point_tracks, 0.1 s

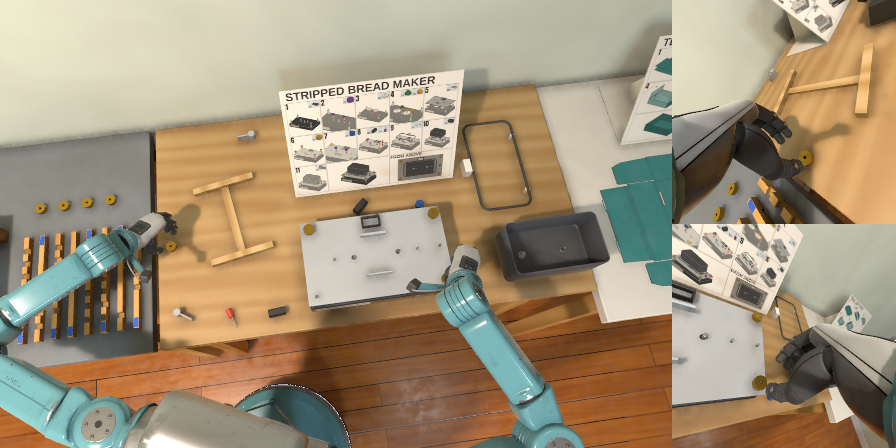R 254 102 1051, 0 32 95, 47 -84 28, 34, tips 15 22 124, 24 72 126, 6 71 125. L -417 38 1180, 0 32 95, -38 88 -30, 38, tips 15 -21 125, 24 -73 126, 6 -73 125. Base. Camera 1195, 0 -32 -95
0: (466.3, 256.0, 0.937)
1: (447.4, 281.4, 1.043)
2: (457.4, 259.5, 1.059)
3: (0.015, 0.022, 0.124)
4: (0.024, 0.072, 0.126)
5: (0.006, 0.071, 0.125)
10: (144.9, 222.9, 1.067)
11: (157.5, 249.4, 1.172)
12: (168.9, 228.3, 1.189)
13: (0.015, -0.021, 0.125)
14: (0.024, -0.073, 0.126)
15: (0.006, -0.073, 0.125)
base: (0.000, 0.000, 0.000)

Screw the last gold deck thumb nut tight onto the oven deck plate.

0: (466.2, 256.0, 0.938)
1: (447.3, 281.4, 1.043)
2: (457.3, 259.5, 1.059)
10: (145.4, 223.4, 1.069)
11: (158.0, 249.7, 1.175)
12: (169.3, 228.6, 1.192)
13: (0.016, -0.020, 0.125)
base: (0.000, 0.000, 0.001)
